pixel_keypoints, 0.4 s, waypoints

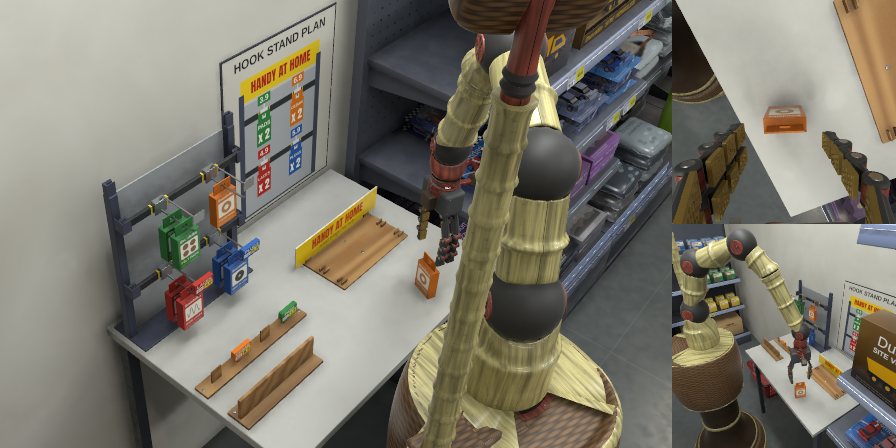R 222 47 1934, -6 75 66, -49 -59 64, 80. Camera 1447, 6 -75 -66

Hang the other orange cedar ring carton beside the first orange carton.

R599505525603581526581545522
